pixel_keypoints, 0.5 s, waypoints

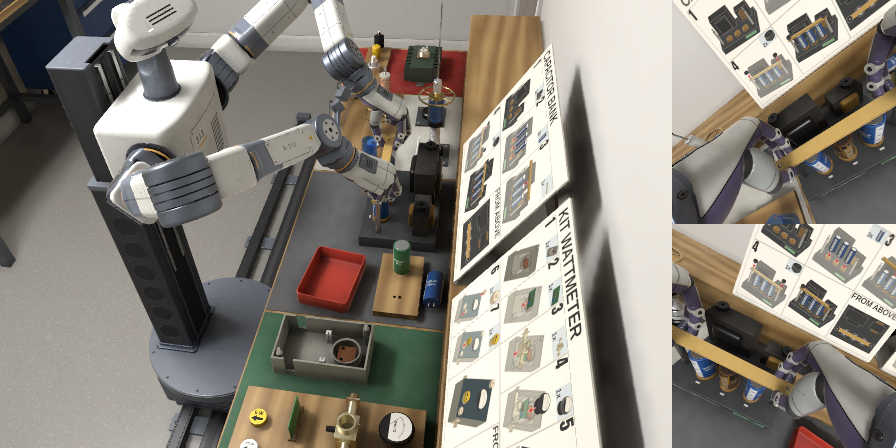R 90 -65 1281, 11 52 85, 98 9 -18, 15, tips 15 30 124, 24 61 126, 7 61 125, -10 41 57, -22 41 51. L 125 -190 1405, 6 75 66, -98 -9 19, 15, tips 15 -30 124, 24 -61 126, 7 -61 125, -10 -41 57, -22 -42 52. Base. Camera 986, -7 -72 -69

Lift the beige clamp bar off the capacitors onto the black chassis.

R577384494570437493580437496t501512497i499493497m500494498r500501499l500500499 L573293498569362496578362500t501487496i499506498m499506498r499499498l500500499 B500500500
